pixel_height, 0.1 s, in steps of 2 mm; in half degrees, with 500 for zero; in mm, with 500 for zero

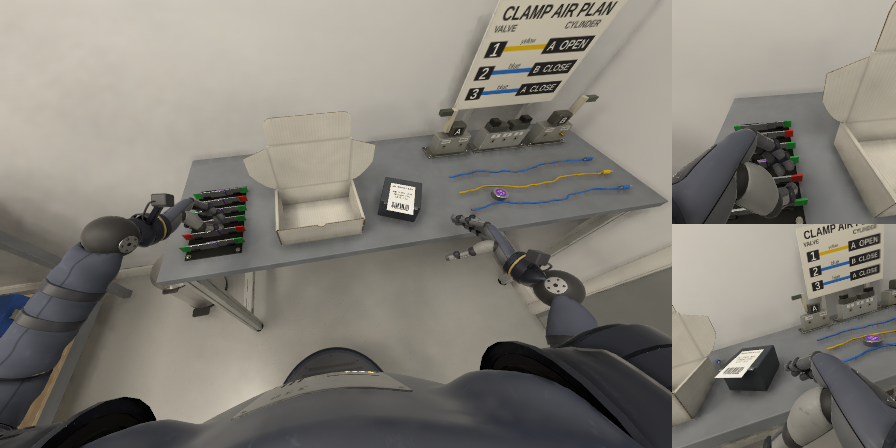R 314 507 321, -73 57 37, 33 -18 93, 96, tips 15 -12 123, 21 106 124, 4 106 125, -13 107 122, -28 104 102. L -311 479 349, 51 83 21, 37 1 -93, 15, tips 15 -32 124, 24 -61 125, 6 -62 125, -10 -40 65, -21 -39 59. Camera 1434, 0 81 58, 100 0 0

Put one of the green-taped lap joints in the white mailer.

R452236464500500500500 L212226471501510502498t500501501i500498501m500499501r500500501l500500501
